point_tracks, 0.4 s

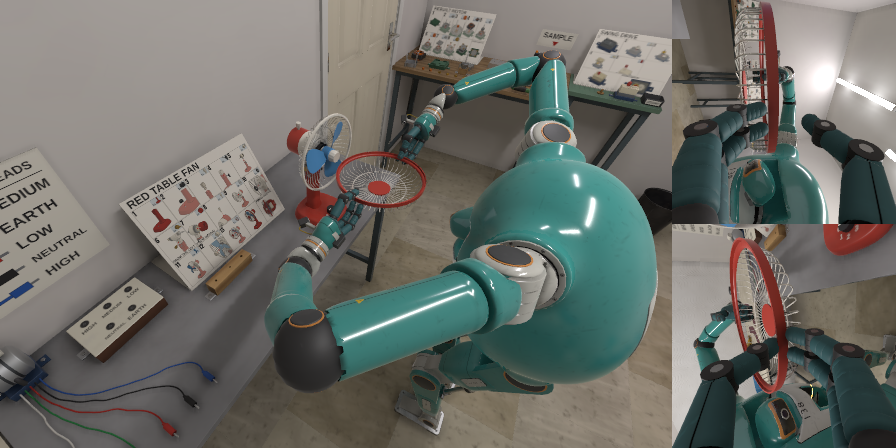R 197 -200 933, -59 80 -10, 29 33 90, 4, tips 0 -12 145, 12 10 146, -12 10 146. L 46 -57 774, 58 -70 42, -10 -57 -81, 34, tips 0 27 146, 12 -25 146, -12 -24 146. Base. Camera 796, 2 -70 -71
0: (423.5, 124.8, 0.945)
1: (400.7, 153.8, 0.922)
2: (401.5, 158.0, 0.944)
3: (0.000, -0.012, 0.145)
4: (0.012, 0.010, 0.146)
5: (-0.012, 0.010, 0.146)
10: (325.1, 234.8, 0.723)
11: (353.1, 192.9, 0.752)
12: (354.2, 206.8, 0.796)
13: (0.000, 0.027, 0.146)
14: (0.012, -0.025, 0.146)
15: (-0.012, -0.024, 0.146)
base: (0.000, 0.000, 0.000)

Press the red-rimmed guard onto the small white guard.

0: (422.7, 129.0, 0.963)
1: (401.2, 151.6, 0.915)
2: (401.2, 158.9, 0.942)
3: (0.000, -0.017, 0.145)
4: (0.012, 0.015, 0.146)
5: (-0.012, 0.016, 0.146)
10: (325.6, 234.3, 0.724)
11: (353.6, 192.1, 0.751)
12: (354.7, 206.7, 0.797)
13: (0.000, 0.027, 0.145)
14: (0.012, -0.026, 0.146)
15: (-0.012, -0.029, 0.148)
